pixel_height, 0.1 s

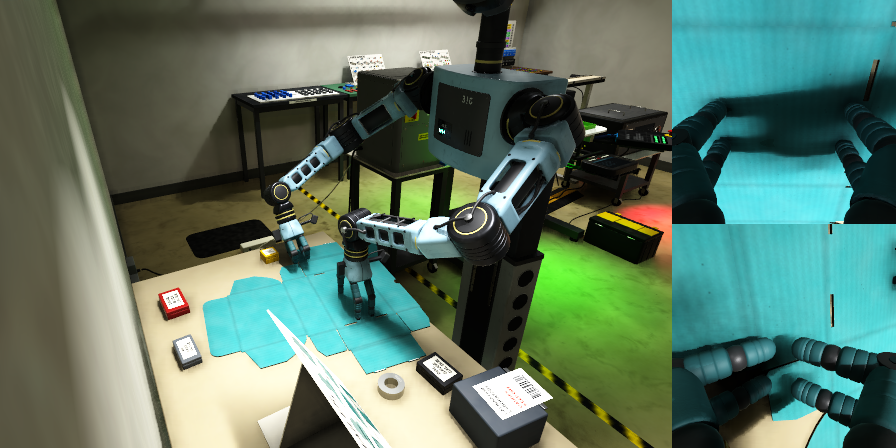R -104 679 1066, 34 87 -37, 23 -46 -86, 10, tips 19 -13 110, 19 13 109, -19 13 109, -19 -18 114. L 46 673 880, 0 100 0, 36 0 -93, 95, tips 19 56 131, 19 -55 131, -19 -57 131, -19 56 131. Base. Camera 689, 0 46 89, 100 1 0

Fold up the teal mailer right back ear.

R303259026500500499499t500500500i500500500m500500500r500500502 L355302006499500500502t500499500i500497500m500501501r500502501 B500500500
